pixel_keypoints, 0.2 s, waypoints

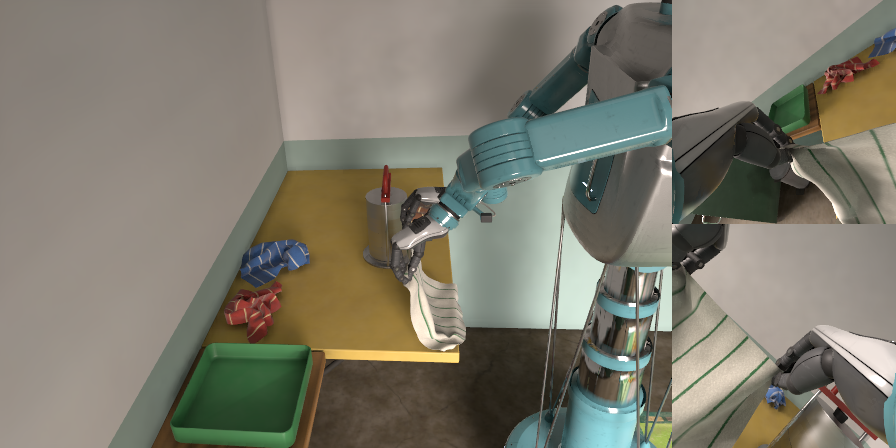R 174 1 1360, -59 71 39, -81 -51 -30, 0, tips 14 39 125, 23 49 125, 4 47 125. L 145 106 1174, -7 90 44, 95 -8 30, 0, tips 11 -41 124, 23 -45 124, 4 -50 127. Base. Camera 865, -8 -87 -48

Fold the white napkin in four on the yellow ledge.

R595458510568514511560506509t503518494i497487494m500495497 L567511511565586511556587511t506482493i497508496m501509495 B500500500
